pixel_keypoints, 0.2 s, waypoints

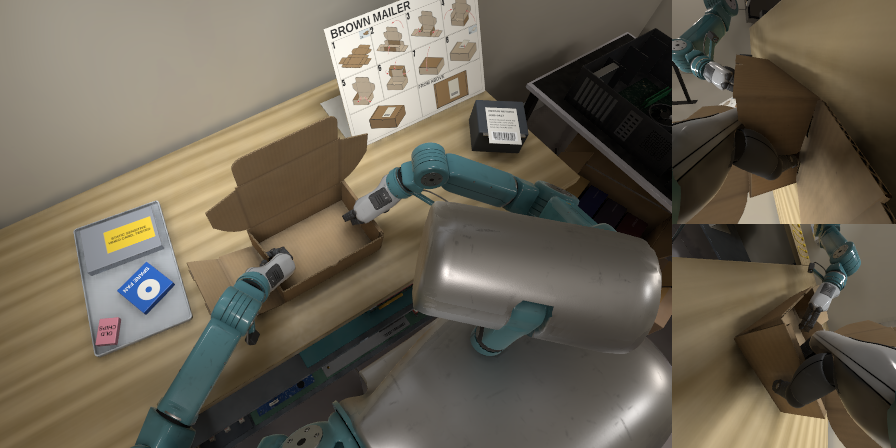R 57 -20 1018, -22 14 96, -84 48 -26, 3, tips 15 40 121, 17 57 123, 4 58 123. L -148 82 981, -36 -17 92, -85 47 -25, 0, tips 17 -40 123, 22 -51 126, 4 -51 125. Base. Camera 913, -1 -49 -87

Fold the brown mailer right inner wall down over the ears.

R540471507527483505522488507t505527486i504480491m500486493 L442582501425562500433555500t504464480i495529484m501505497 B500500500
